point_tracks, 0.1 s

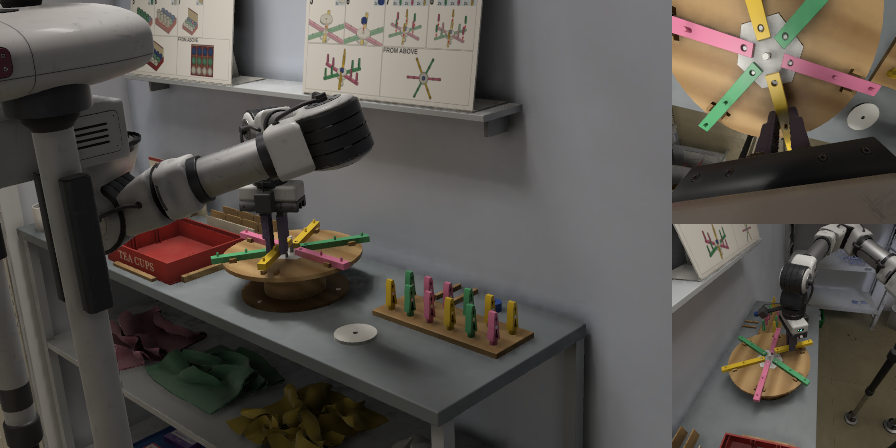R -108 42 1597, 8 95 31, 95 2 -30, 15. Base. Camera 642, -7 -95 -31
0: (269.5, 182.7, 1.560)
1: (267.2, 245.6, 1.603)
2: (284.9, 246.2, 1.592)
base: (0.000, 0.000, 0.000)

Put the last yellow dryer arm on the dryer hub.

0: (269.4, 184.6, 1.561)
1: (270.8, 247.6, 1.601)
2: (281.1, 247.9, 1.595)
